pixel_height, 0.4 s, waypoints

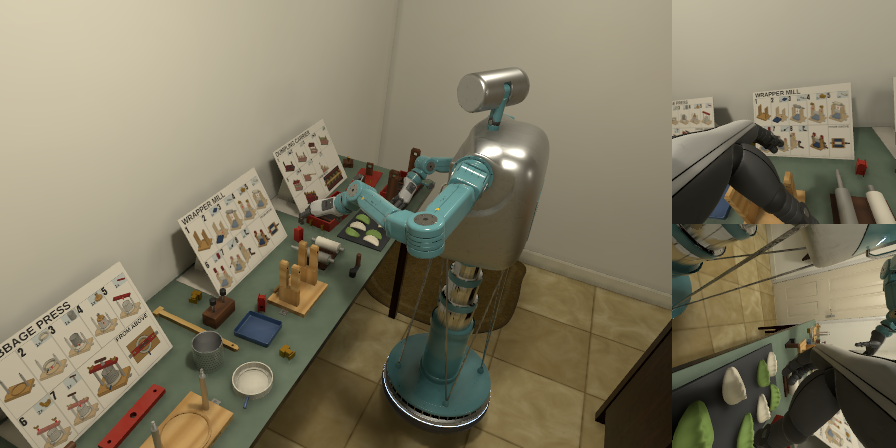R 292 1074 1706, -60 79 13, -21 0 -98, 76, tips 15 0 124, 20 94 125, 4 87 124. L 13 899 1340, -3 87 50, 100 0 6, 96, tips 15 12 123, 21 -106 124, 4 -106 125. Base. Camera 1175, 4 56 83, 100 -7 0

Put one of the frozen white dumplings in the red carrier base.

R389207101500500500495t501488499i495512499m502456454 L320218276t500500500i500500500m500500500
